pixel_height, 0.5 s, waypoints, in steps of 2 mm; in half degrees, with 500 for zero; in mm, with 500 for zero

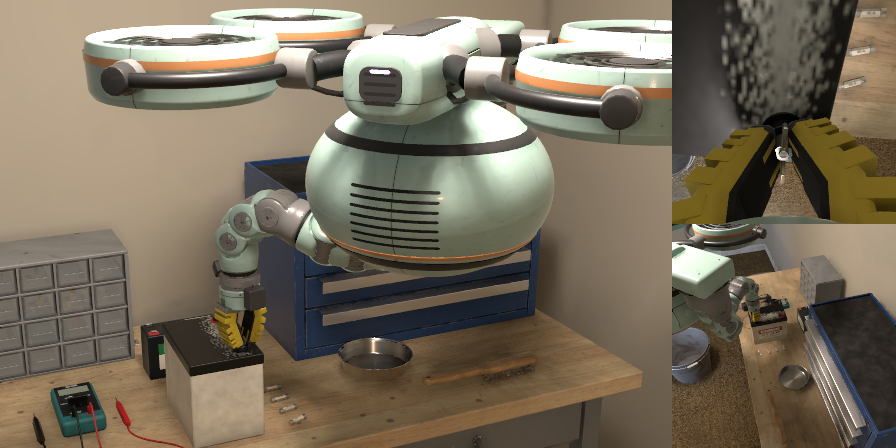R -162 671 1490, 1 100 0, 78 0 62, 5. Camera 1754, 0 30 95, 100 0 0

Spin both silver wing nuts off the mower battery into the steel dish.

R240337541499365500495
